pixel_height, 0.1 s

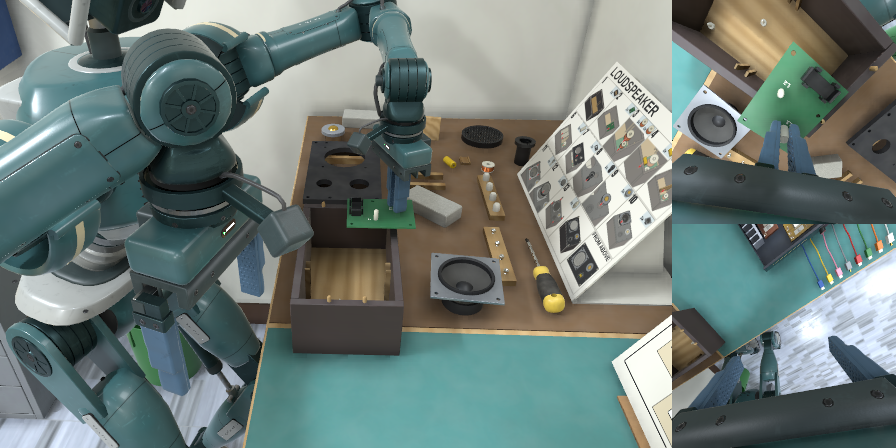R -100 347 351, 0 100 0, -38 0 -93, 110. L 101 516 808, 0 100 0, -39 0 92, 11. Base. Camera 656, 0 57 82, 100 0 0

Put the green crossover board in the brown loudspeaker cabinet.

R216325309 L386218139499500500489 B500500500
